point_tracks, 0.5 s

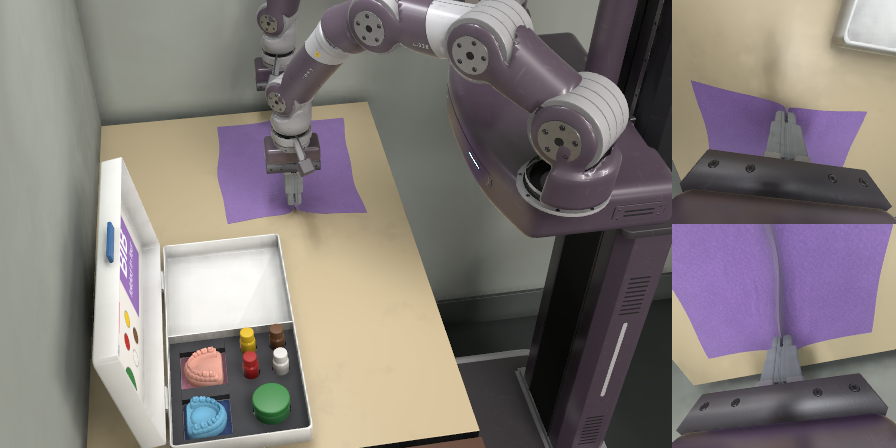R -112 -225 1824, -1 74 67, -99 8 -10, 2. L -77 -52 1632, 0 74 67, -99 8 -9, 2. Base. Camera 1088, 0 -74 -67
0: (278.2, 61.8, 1.744)
1: (285.4, 112.2, 1.826)
2: (274.6, 112.9, 1.823)
10: (290.8, 141.6, 1.551)
11: (286.7, 194.8, 1.631)
12: (298.9, 193.8, 1.633)
base: (0.000, 0.000, 0.000)

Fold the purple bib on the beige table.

0: (277.2, 37.5, 1.708)
1: (284.4, 90.0, 1.790)
2: (273.9, 90.6, 1.788)
10: (289.8, 116.1, 1.515)
11: (284.9, 171.9, 1.595)
12: (299.1, 170.7, 1.597)
